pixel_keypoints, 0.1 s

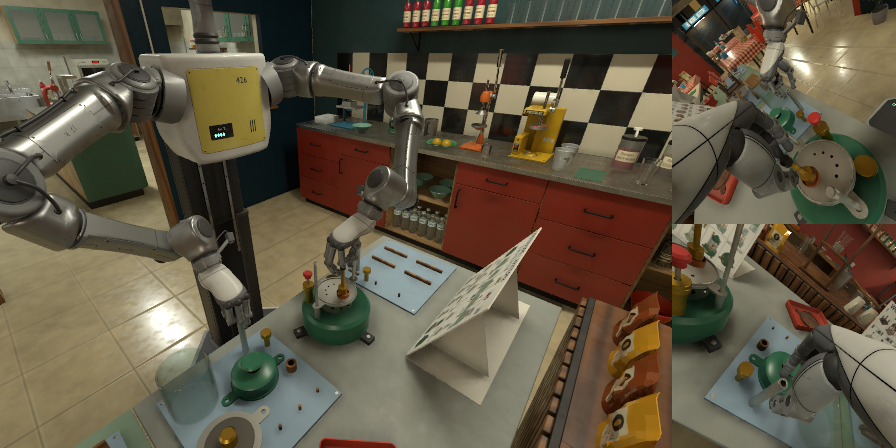R -237 233 777, 1 88 48, 74 31 -59, 15, tips 15 28 134, 17 73 135, 7 47 80, -11 43 71. L 19 107 823, 0 87 49, 84 -27 47, 27, tips 15 -29 134, 26 -72 135, 6 -72 135, -11 -43 71. Base. Camera 700, 0 -88 -48

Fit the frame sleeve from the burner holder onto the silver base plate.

R395582500400636498406644503t500501499i500500500m499500500r500500500 L506499501509553504502565496t500500500i500500500r500500499 B500500500
